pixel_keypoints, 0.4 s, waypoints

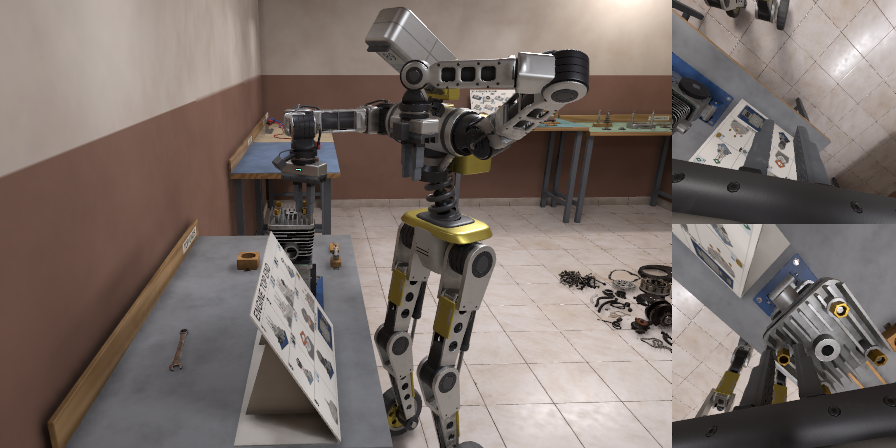R -82 -42 1330, 0 95 32, -88 -15 44, 22. L 166 -112 1129, 0 95 31, 50 27 -82, 24. Base. Camera 1431, 0 -95 -32

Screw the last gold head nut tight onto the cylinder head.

R467407500475473514460476486 B500500500
